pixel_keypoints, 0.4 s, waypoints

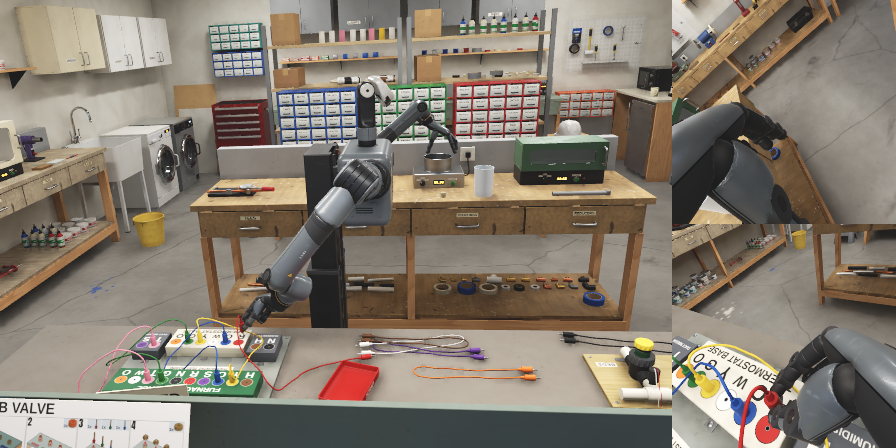R -264 293 1536, -64 77 -1, -18 -14 97, 0, tips 16 35 123, 25 59 125, 6 45 63, -14 43 57. L 476 -332 2381, 5 94 33, -99 1 14, 96, tips 17 13 122, 29 -106 123, 6 -107 125, -18 -107 121. Base. Camera 868, -5 -94 -33

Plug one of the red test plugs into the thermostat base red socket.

R434605496407653499407651493t502508498i499492497m500500500r500499501 L604349500 B501500500
